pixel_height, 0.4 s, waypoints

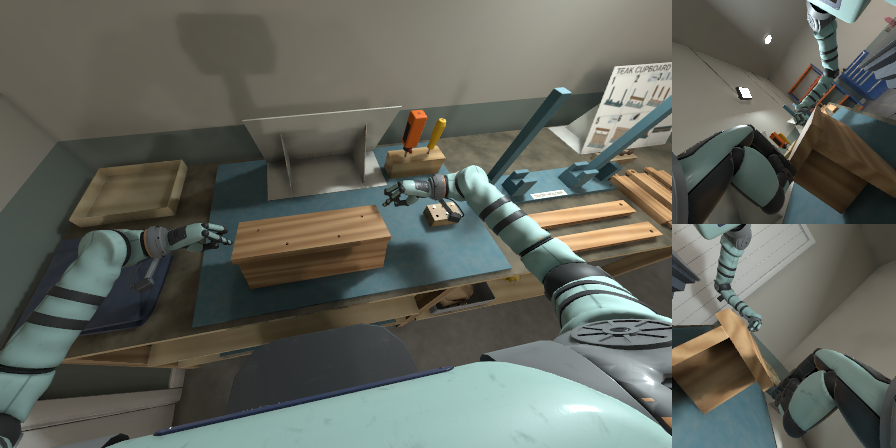R 143 472 386, -65 76 2, -76 -65 3, 0, tips 18 37 67, 15 40 105, 5 37 62. L -249 464 260, 59 77 25, -71 64 -29, 0, tips 18 -37 68, 15 -39 104, 5 -36 63. Base. Head -10 52. Camera 597, 1 83 56, 100 -1 0

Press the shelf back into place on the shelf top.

R377198118501500499501t500500500i500500500m500500500 L230241133500500499500t500500500i500498501m500500500 B500500500 E501500
